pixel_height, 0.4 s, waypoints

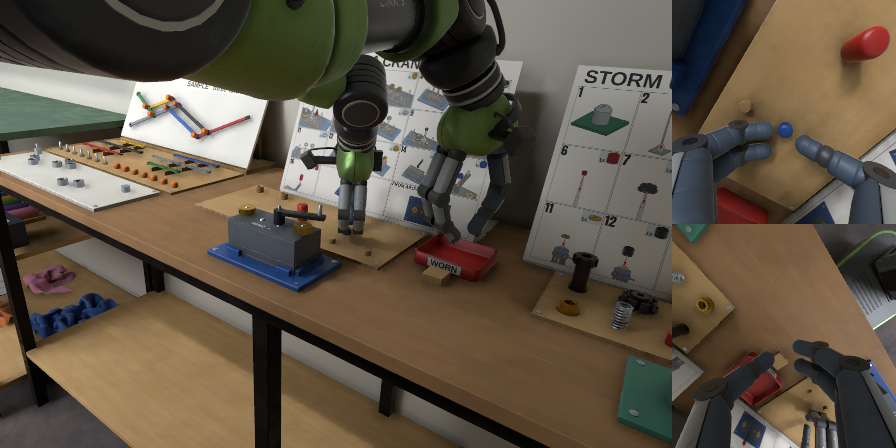R 158 192 499, 0 100 0, -94 0 -35, 20, tips 0 -19 145, 12 18 147, -12 18 147. L 38 286 700, 0 100 0, 5 0 100, 22, tips 0 20 130, 12 -19 131, -12 -19 130. Base. Camera 302, 2 37 93, 100 -5 0

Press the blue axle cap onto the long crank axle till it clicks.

R461223110500500500499t500501500i500500500m500501500 L349231010500500500496t500496500i500504500m500504500 B500500500
